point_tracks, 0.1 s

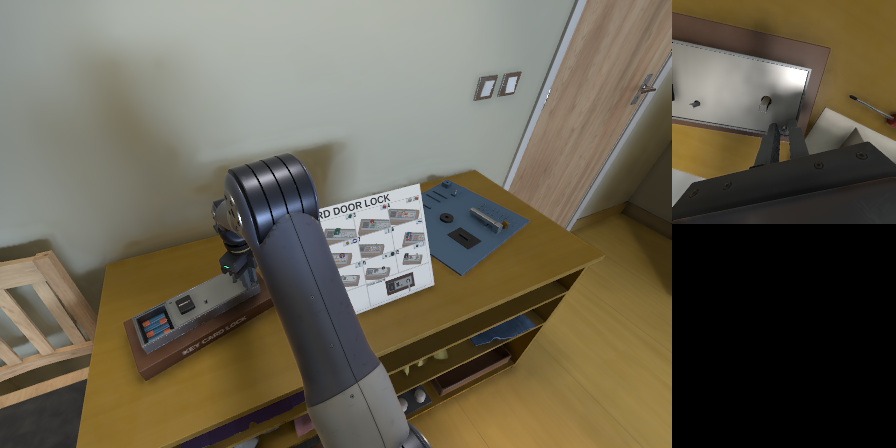R -226 147 833, 0 77 64, 41 -58 71, 15. Base. Camera 734, 0 -77 -64
0: (240.0, 246.1, 0.756)
1: (244.7, 284.1, 0.820)
2: (252.6, 274.7, 0.845)
base: (0.000, 0.000, 0.000)

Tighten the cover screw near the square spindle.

0: (240.1, 246.2, 0.757)
1: (243.6, 282.4, 0.826)
2: (254.1, 276.7, 0.841)
